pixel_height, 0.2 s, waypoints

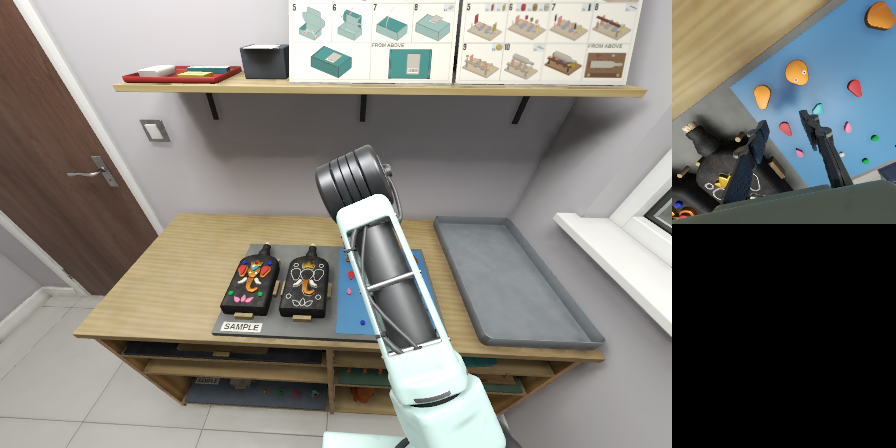R 74 642 601, -1 100 -1, 94 1 -35, 55. Base. Camera 734, 0 64 77, 100 0 0

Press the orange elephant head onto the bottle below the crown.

R365251078501472500500
